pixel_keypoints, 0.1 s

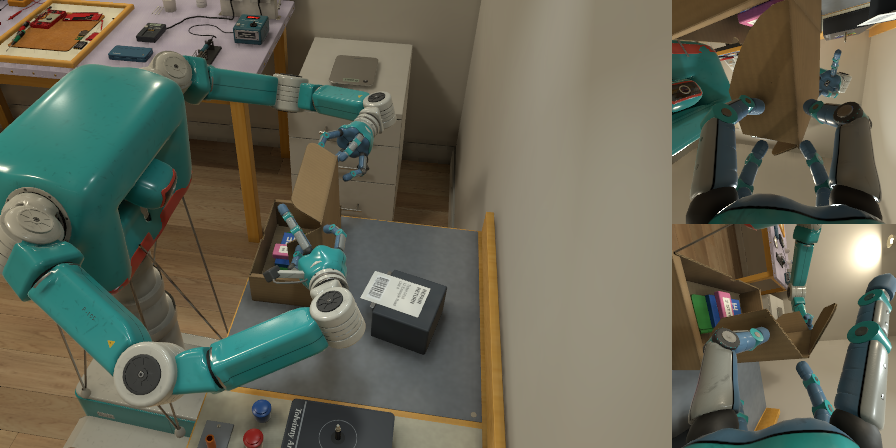R -39 29 1054, -20 -51 84, 80 -57 -16, 45, tips 0 -30 123, 94 0 110, 0 29 123, -90 0 114. L -3 -124 1239, -49 64 -59, 72 68 14, 58, tips 0 36 123, 36 0 123, 0 -36 123, -36 0 123. Base. Camera 1735, 0 -73 -68

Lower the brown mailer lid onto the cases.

R491573511464531509493499510t500500500i503500497m500499499r495500496 L522367492506430491484399493t500493499i488500497m500511498r511500498 B500500500
